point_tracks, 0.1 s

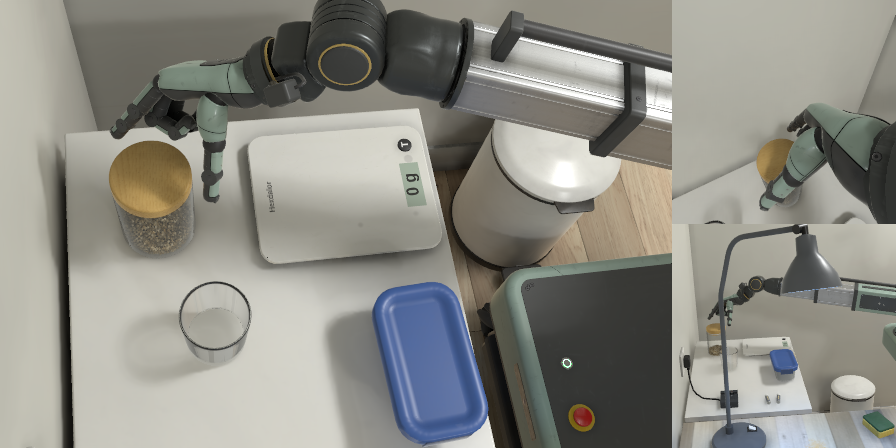R -173 -65 855, -43 77 48, -83 -55 14, 72, tips 16 -13 123, 15 106 124, 6 43 73, -10 40 65. Camera 923, 12 -41 -90
0: (206.2, 56.2, 0.798)
1: (200.4, 182.9, 0.848)
2: (128.0, 134.1, 0.861)
3: (0.016, -0.013, 0.123)
4: (0.015, 0.106, 0.124)
5: (0.006, 0.043, 0.073)
6: (-0.010, 0.040, 0.065)

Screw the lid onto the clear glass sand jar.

0: (256.8, 36.6, 0.785)
1: (240.2, 170.3, 0.820)
2: (164.9, 120.3, 0.833)
3: (0.016, -0.012, 0.122)
5: (0.006, 0.044, 0.074)
